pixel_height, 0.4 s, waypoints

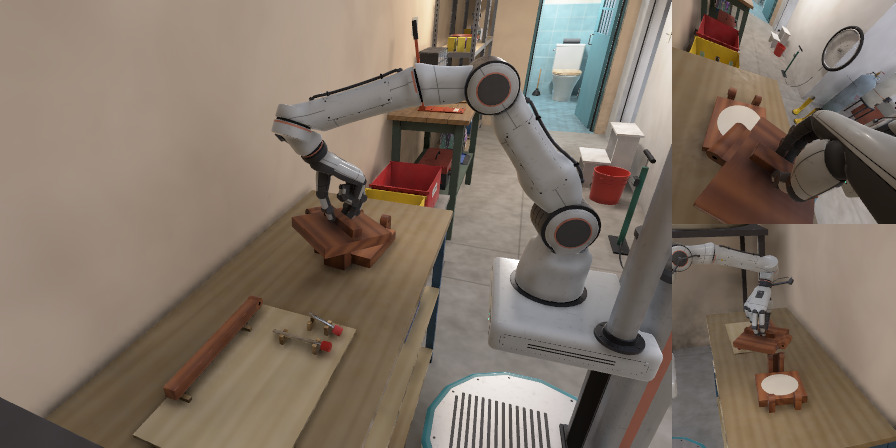R -9 498 998, -6 100 -3, 86 6 50, 24, tips 22 50 176, 34 96 178, 8 96 178, -15 60 80, -31 59 72. Base. Camera 710, -1 47 88, 100 3 0

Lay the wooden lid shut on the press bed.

R345201215501544500485t504533486i498483495m499484494r500500500l501500501 B500500500
